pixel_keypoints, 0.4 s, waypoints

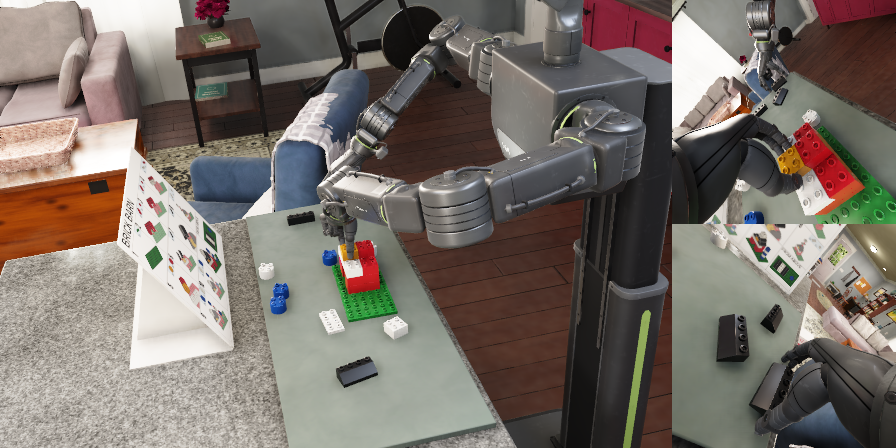R 25 -70 1769, 10 86 49, -99 13 -2, 76, tips 13 -5 105, 20 84 106, 5 84 105, -8 34 56, -18 33 50. L 24 46 1435, 9 86 49, 17 48 -86, 30, tips 13 -16 105, 20 -59 105, 5 -60 105, -9 -36 47, -18 -35 43. Base. Camera 853, -9 -86 -50

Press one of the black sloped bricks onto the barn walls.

R504391501522455501497459501t501523499i499487500m500486499r500500498l500500499 L511443473518538469516514478t500505500i500493500m500493500r500502505l500502504 B500500500
